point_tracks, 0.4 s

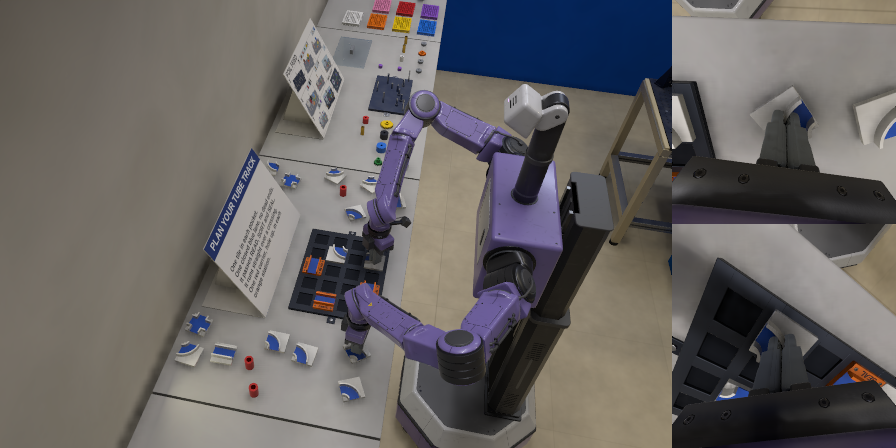R 121 106 1817, -3 68 73, 55 62 -56, 6. L 58 335 1607, -3 69 73, -34 68 -65, 6. Base. Camera 1425, 3 -69 -73
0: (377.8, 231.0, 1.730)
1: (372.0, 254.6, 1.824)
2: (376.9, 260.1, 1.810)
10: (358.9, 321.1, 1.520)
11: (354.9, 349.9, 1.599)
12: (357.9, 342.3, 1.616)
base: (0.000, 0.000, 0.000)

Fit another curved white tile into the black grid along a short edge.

0: (377.5, 231.1, 1.730)
1: (370.6, 253.2, 1.829)
2: (378.4, 261.8, 1.806)
10: (358.9, 321.1, 1.520)
11: (355.1, 349.1, 1.601)
12: (357.5, 343.1, 1.614)
